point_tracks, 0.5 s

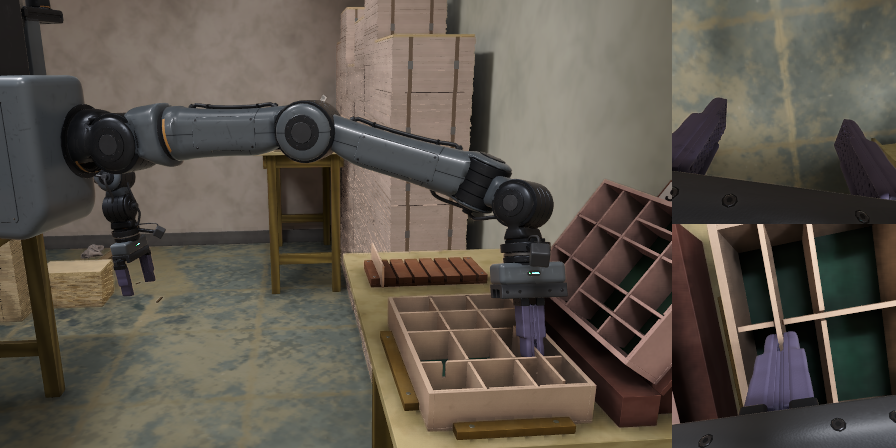R 280 178 827, 3 99 -10, -100 3 -7, 3. L -519 158 1522, 15 96 23, -23 26 -94, 94. Base. Camera 1291, -1 -97 -26
0: (525.4, 263.8, 0.838)
1: (538.6, 347.5, 0.828)
2: (523.1, 348.2, 0.826)
10: (127.2, 239.5, 1.494)
11: (125.6, 291.1, 1.469)
12: (149.4, 275.5, 1.576)
base: (0.000, 0.000, 0.000)

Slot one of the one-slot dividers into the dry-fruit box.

0: (524.4, 270.9, 0.841)
1: (536.6, 354.5, 0.830)
2: (523.0, 355.1, 0.828)
10: (127.1, 239.5, 1.494)
11: (125.4, 291.1, 1.469)
12: (149.2, 275.4, 1.576)
